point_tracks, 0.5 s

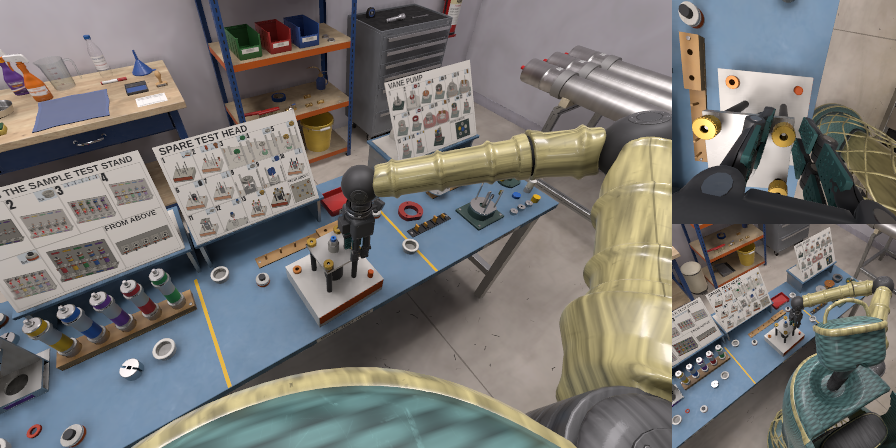R 55 67 864, 0 67 74, 37 69 -62, 34. Head -16 48. Camera 894, 0 -67 -74
0: (357.1, 217.5, 0.775)
1: (351.0, 240.0, 0.881)
2: (359.1, 254.5, 0.848)
head: (-0.284, 0.837)

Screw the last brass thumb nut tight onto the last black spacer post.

0: (357.4, 217.4, 0.776)
1: (345.4, 245.7, 0.868)
2: (365.0, 248.1, 0.862)
